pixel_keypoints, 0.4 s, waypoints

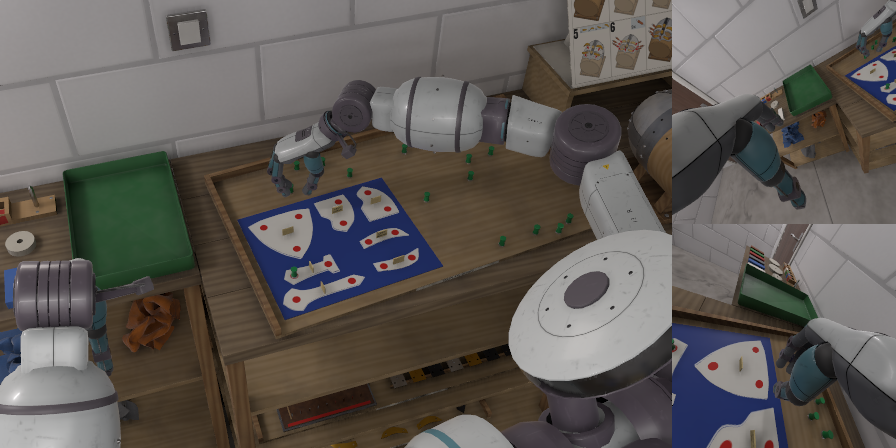R -87 -82 1649, -5 69 73, -99 -12 5, 24, tips 21 34 153, 34 79 155, 9 79 154. L -361 153 1106, -1 69 72, 45 65 -61, 119, tips 21 14 152, 30 -130 154, 6 -130 154. Base. Camera 1221, 1 -69 -72

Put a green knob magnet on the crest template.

R455363524464426523447422524t500504499i500499499m500498499 L237576500269706500245603500 B500500500
